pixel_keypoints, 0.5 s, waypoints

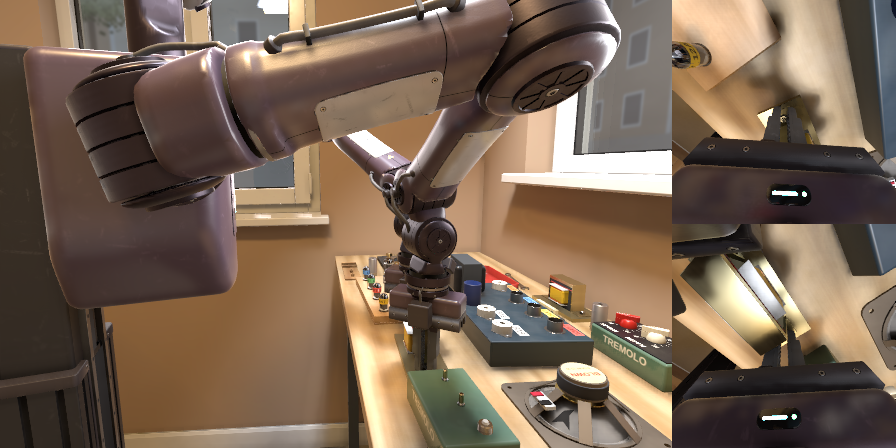R 145 225 593, 2 99 15, 86 6 -51, 9. L 155 206 716, 2 99 15, 86 6 -51, 9. Base. Camera 338, -2 -99 -15

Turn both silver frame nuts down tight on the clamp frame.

R592600499576703497604708502 L577567501588657504565653499 B500500500
